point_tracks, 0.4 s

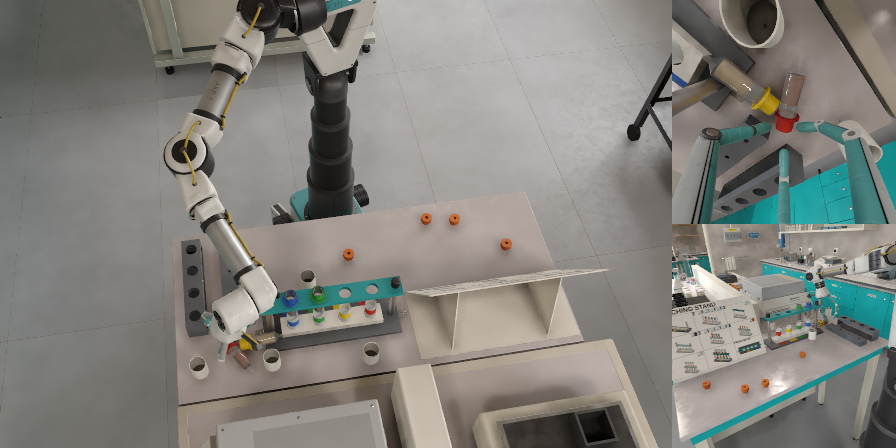R -279 283 1710, -22 34 91, -89 31 -33, 43, tips 0 -28 200, 24 14 200, -24 14 200. Base. Camera 1624, 1 -56 -83
0: (226.6, 327.3, 1.601)
1: (234.8, 332.4, 1.721)
2: (210.7, 341.7, 1.700)
3: (0.000, -0.028, 0.200)
4: (0.024, 0.014, 0.200)
5: (-0.024, 0.014, 0.200)
base: (0.000, 0.000, 0.000)

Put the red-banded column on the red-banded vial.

0: (227.4, 330.6, 1.617)
1: (235.5, 335.6, 1.737)
2: (211.5, 344.8, 1.716)
